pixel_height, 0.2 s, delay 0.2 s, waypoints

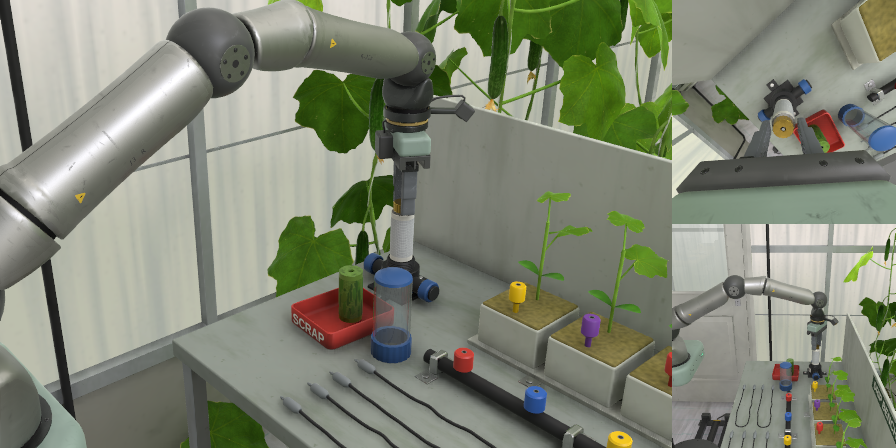R 107 495 1178, 0 100 0, 17 0 -99, 38. Base. Camera 653, 0 41 91, 100 0 0

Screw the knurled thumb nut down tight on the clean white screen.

R403200158500501500462 B500500500
